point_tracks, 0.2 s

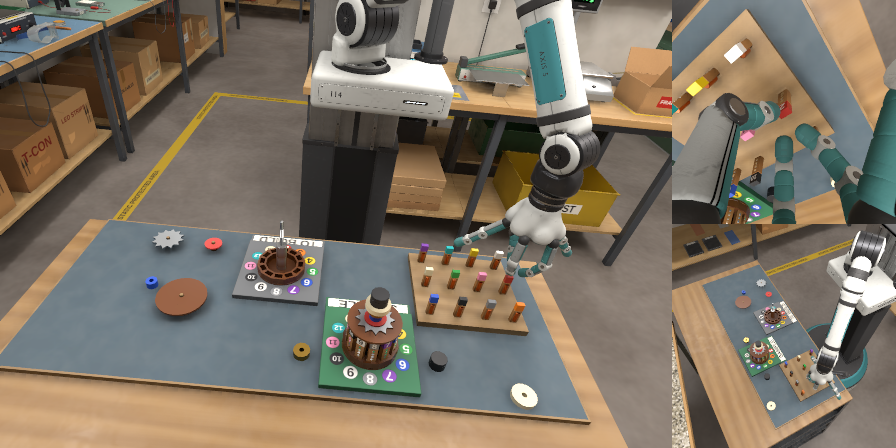R 359 80 829, -9 79 61, -5 60 -79, 23, tips 0 -20 147, 113 -37 129, 11 16 147, -11 16 147, -113 -37 129. Base. Camera 639, 8 -79 -60
0: (537.2, 214.8, 0.756)
1: (511.2, 255.8, 0.846)
2: (517.4, 270.3, 0.812)
3: (0.000, -0.020, 0.147)
4: (0.113, -0.037, 0.129)
5: (0.011, 0.016, 0.147)
6: (-0.011, 0.016, 0.147)
7: (-0.113, -0.037, 0.129)
base: (0.000, 0.000, 0.000)

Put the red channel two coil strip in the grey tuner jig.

0: (535.8, 217.9, 0.760)
1: (510.0, 258.7, 0.849)
2: (516.4, 273.2, 0.815)
7: (-0.113, -0.036, 0.129)
